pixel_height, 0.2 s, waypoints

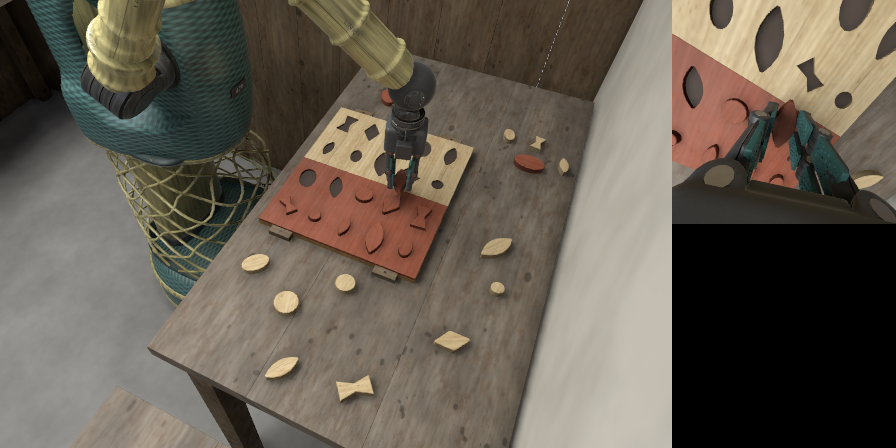R 141 774 751, 2 100 0, 98 -2 -17, 27. Base. Camera 852, 0 78 62, 100 0 0

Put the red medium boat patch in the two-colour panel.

R374175074501499501474 B500500500
